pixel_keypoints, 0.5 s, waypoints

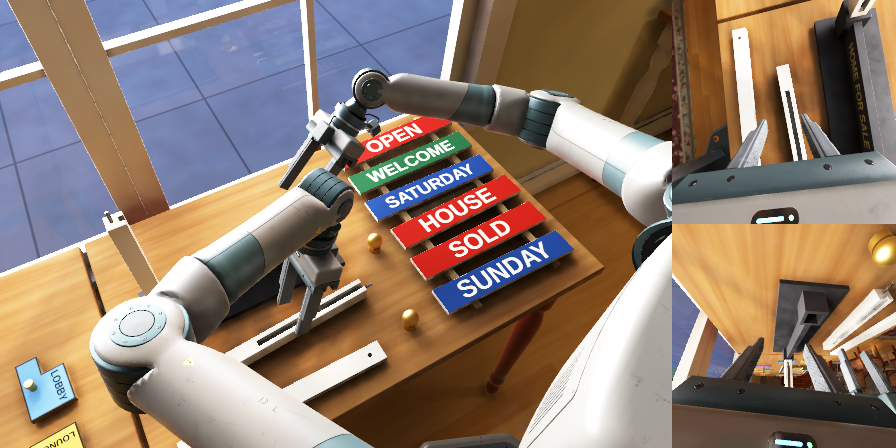R -84 -59 1093, -58 77 28, 49 60 -63, 74. L -76 157 962, -23 76 61, -49 -63 60, 62. Base. Camera 951, -2 -61 -79

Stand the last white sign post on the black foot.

R578331583533380584557416592 L470572535437616522459665530 B500500500
